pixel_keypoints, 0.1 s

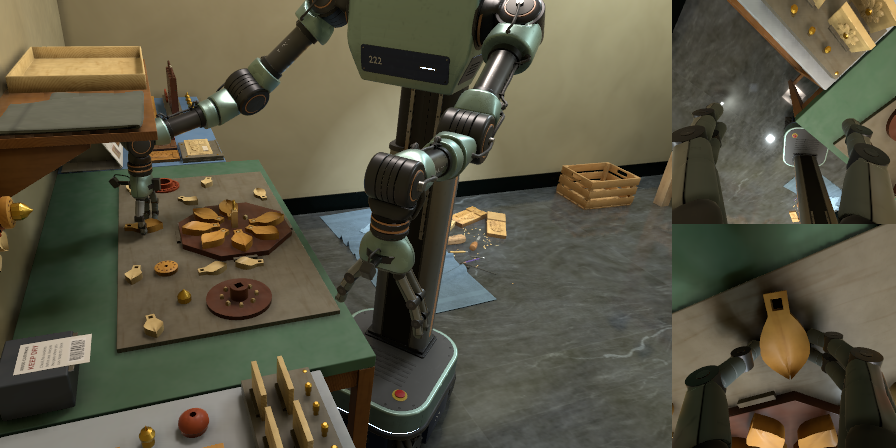R -512 -2 1425, -6 88 47, -5 -47 88, 48, tips 0 -33 146, 12 32 147, -12 32 146. L 74 142 874, -5 88 47, -85 -28 44, 126, tips 0 75 145, 12 -74 147, -12 -74 147. Base. Camera 720, 5 -88 -47

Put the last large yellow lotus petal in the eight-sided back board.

R306437500309504505314491496t500509497i500494498m500494499 B500500500
